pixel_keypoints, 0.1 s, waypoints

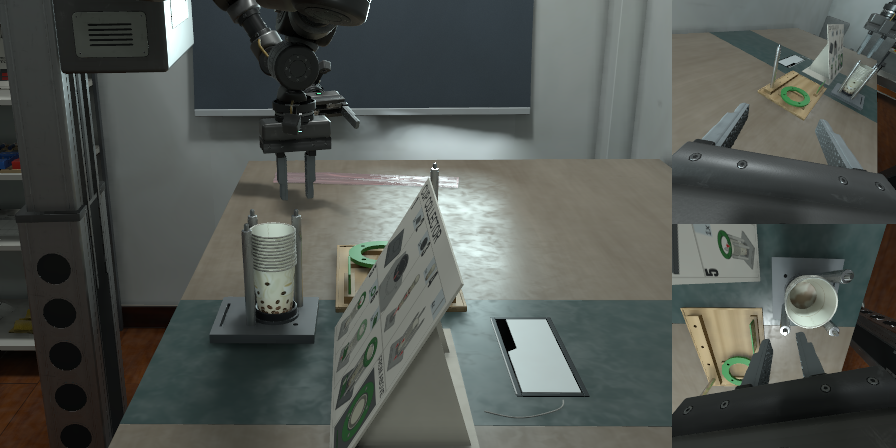R -65 -55 1381, 1 94 33, -98 8 -20, 32. L 1 -228 1913, 43 57 -70, -89 14 -43, 88. Base. Camera 625, -1 -94 -33

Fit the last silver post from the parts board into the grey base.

R476338520491440521463444517 L478315500477354499521346501 B500500500
